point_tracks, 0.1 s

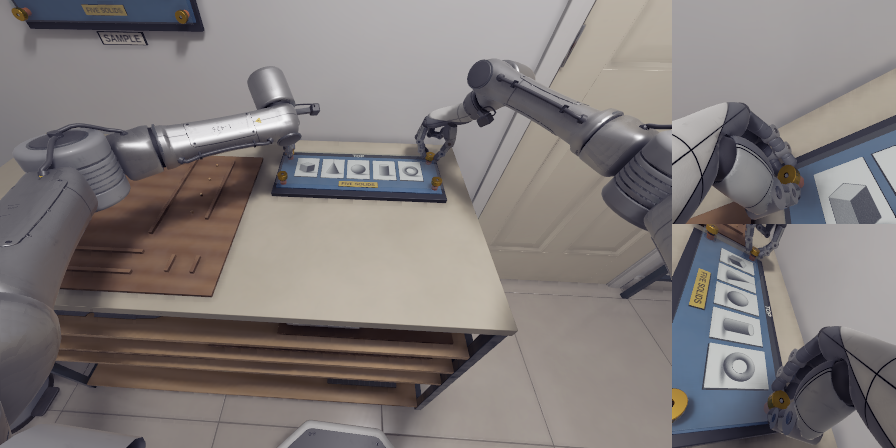R 256 -190 783, 0 66 75, -82 -44 38, 18, tips 16 34 134, 25 67 135, 7 68 135, -10 44 68. L -129 -206 800, 0 66 75, 15 74 -66, 17, tips 16 -34 134, 26 -68 135, 6 -68 135, -11 -44 68. Base. Camera 508, 0 -66 -75
0: (442.7, 110.1, 0.693)
1: (436.7, 154.9, 0.776)
2: (423.6, 150.1, 0.790)
3: (0.016, 0.034, 0.134)
4: (0.025, 0.067, 0.135)
5: (0.007, 0.068, 0.135)
6: (-0.010, 0.044, 0.068)
10: (282.3, 106.2, 0.710)
11: (288.6, 152.2, 0.788)
12: (288.0, 144.5, 0.812)
13: (0.016, -0.034, 0.134)
14: (0.026, -0.068, 0.135)
15: (0.006, -0.068, 0.135)
16: (-0.011, -0.044, 0.068)
base: (0.000, 0.000, 0.000)

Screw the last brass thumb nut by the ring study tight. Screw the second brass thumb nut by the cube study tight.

0: (442.7, 110.2, 0.693)
1: (434.1, 154.0, 0.779)
2: (426.3, 151.2, 0.787)
3: (0.016, 0.046, 0.131)
4: (0.024, 0.061, 0.133)
5: (0.006, 0.062, 0.133)
6: (-0.010, 0.044, 0.065)
10: (282.3, 105.9, 0.710)
11: (288.5, 150.3, 0.792)
12: (288.1, 145.7, 0.807)
13: (0.017, -0.048, 0.130)
14: (0.024, -0.060, 0.133)
15: (0.006, -0.061, 0.133)
16: (-0.011, -0.044, 0.065)
